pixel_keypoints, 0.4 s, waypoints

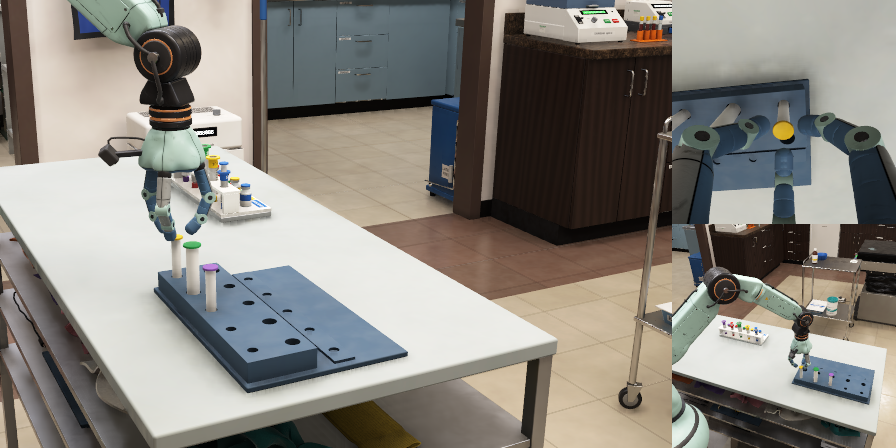R -236 4 1359, -1 95 31, 12 -30 95, 30, tips 0 -23 146, 20 11 147, -20 11 146. Base. Camera 540, 2 -95 -31

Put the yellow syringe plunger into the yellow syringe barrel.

R336403505336528509343516501t500505499i493497498m507496498 B500500500
